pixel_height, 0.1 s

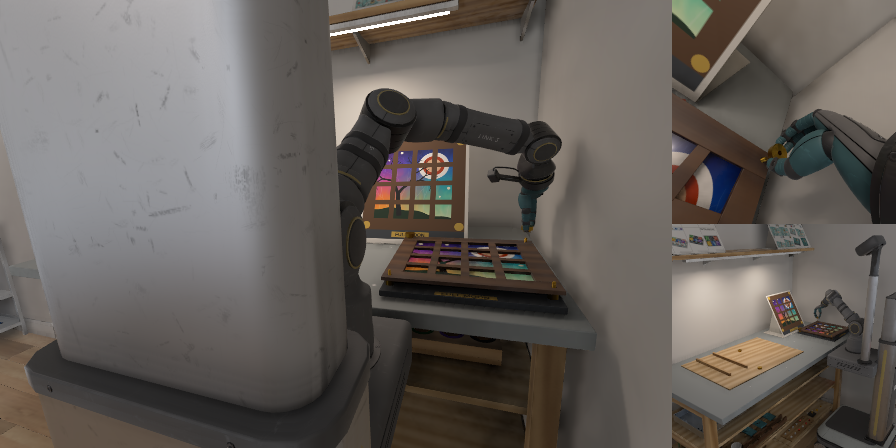R 433 199 756, 0 100 -1, 53 1 85, 19, tips 13 25 105, 17 56 105, 3 56 105. Base. Camera 273, -1 22 98, 100 6 0

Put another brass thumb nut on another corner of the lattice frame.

R525230060500500500485t501511497i500493498m500496498 B500500500
